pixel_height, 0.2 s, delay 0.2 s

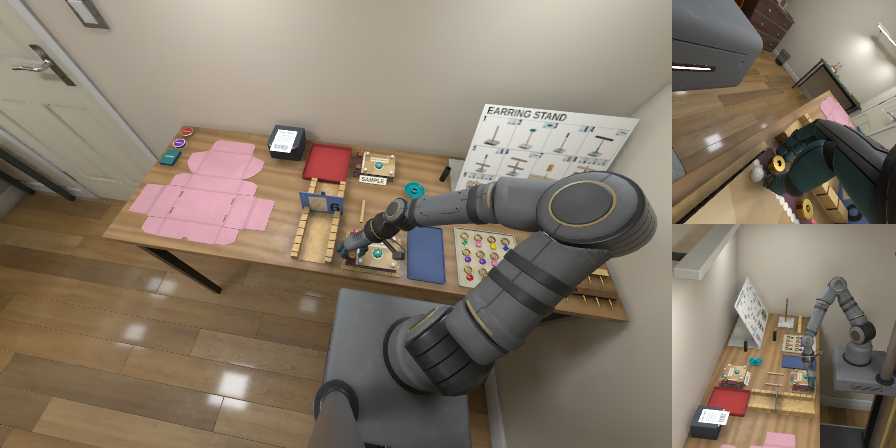R 50 666 284, 0 100 0, -100 0 -7, 28, tips 12 19 105, 17 59 106, 4 59 105. Base. Head 9 60. Camera 709, 0 86 50, 100 0 0

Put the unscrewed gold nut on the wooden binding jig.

R351254042500500500492t501507500i500494500m500495500 B500500500
